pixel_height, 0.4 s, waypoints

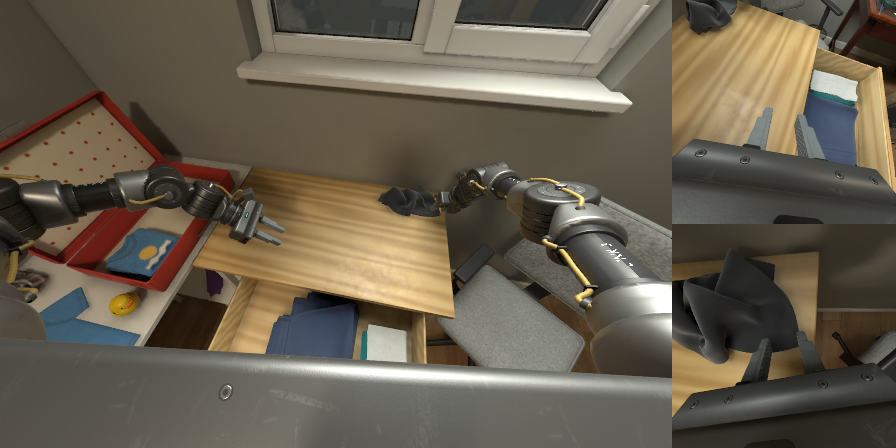R 412 696 576, -9 93 37, 100 9 3, 36. L -167 546 350, 75 66 -7, -10 0 -100, 32. Base. Head 3 54. Camera 890, 0 81 58, 100 0 0

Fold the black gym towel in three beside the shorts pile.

R434211171497502492500 B500500500 E499500
